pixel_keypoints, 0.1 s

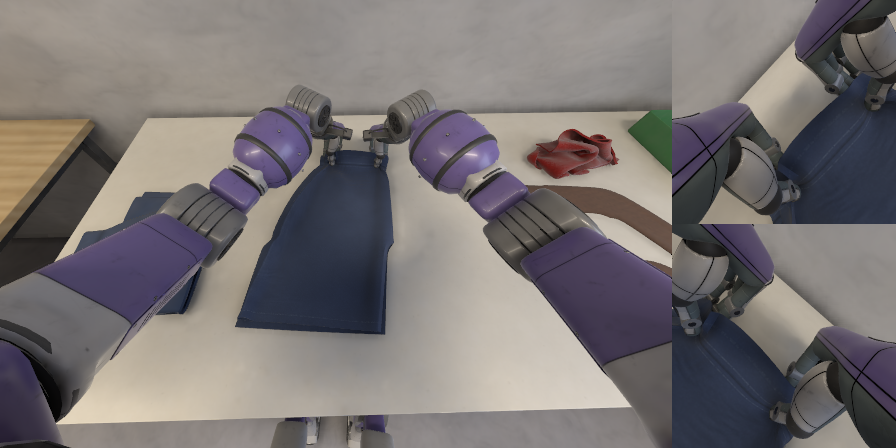R 111 -177 668, 1 57 82, -17 -81 56, 0, tips 16 35 123, 22 47 125, 4 45 124, -13 47 121. L -6 -187 674, -2 57 82, -35 77 -54, 3, tips 16 -31 124, 21 -49 125, 5 -49 126, -13 -48 122. Base. Head 5 58. Camera 489, 0 -53 -85

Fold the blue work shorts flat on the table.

R545347506539410505537403505t505538480i496477487m501490494r500500500 L498343506496404508497400501t505459480i497525486m501514492r500500500
